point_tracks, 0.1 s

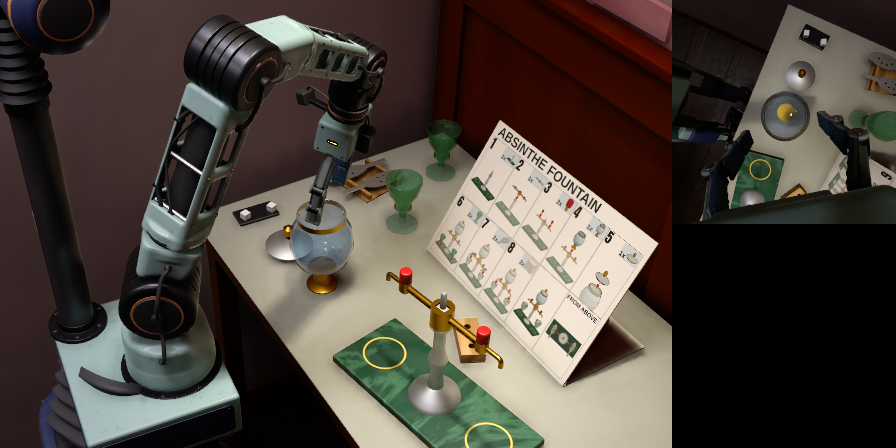R -15 -47 1661, -18 72 68, 36 -59 72, 109. Base. Camera 1222, 0 -77 -63
0: (338.7, 141.4, 1.580)
1: (311.8, 217.7, 1.614)
2: (339.5, 174.7, 1.707)
base: (0.000, 0.000, 0.000)

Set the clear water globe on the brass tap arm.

0: (333.9, 141.5, 1.588)
1: (307.9, 217.7, 1.622)
2: (335.4, 175.1, 1.715)
